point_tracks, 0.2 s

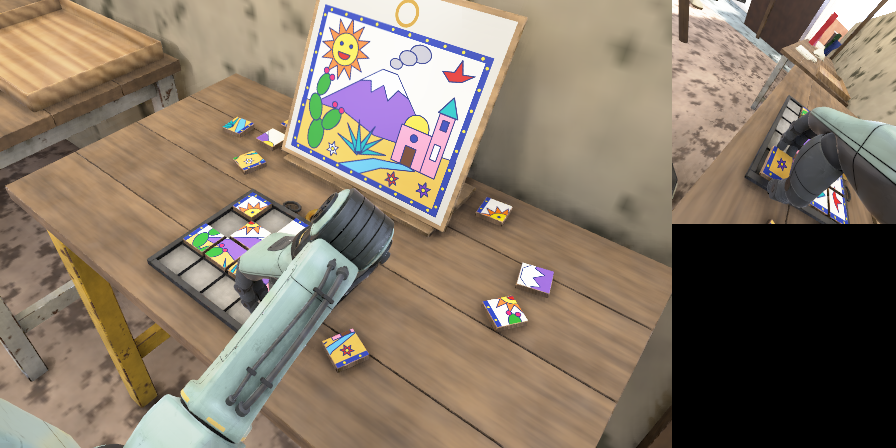R -85 129 774, 1 73 68, -75 -45 49, 47, tips 19 22 148, 31 88 150, 8 89 150, -13 51 67. Base. Camera 674, 0 -73 -68
0: (267.5, 255.3, 0.691)
1: (292.2, 325.7, 0.757)
2: (259.8, 300.7, 0.790)
3: (0.019, 0.022, 0.148)
4: (0.031, 0.088, 0.150)
5: (0.008, 0.089, 0.150)
6: (-0.013, 0.051, 0.067)
base: (0.000, 0.000, 0.000)

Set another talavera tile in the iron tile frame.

0: (264.0, 256.3, 0.700)
1: (284.8, 323.0, 0.769)
2: (259.1, 304.0, 0.794)
3: (0.020, 0.034, 0.146)
4: (0.030, 0.082, 0.149)
5: (0.008, 0.083, 0.149)
6: (-0.013, 0.052, 0.067)
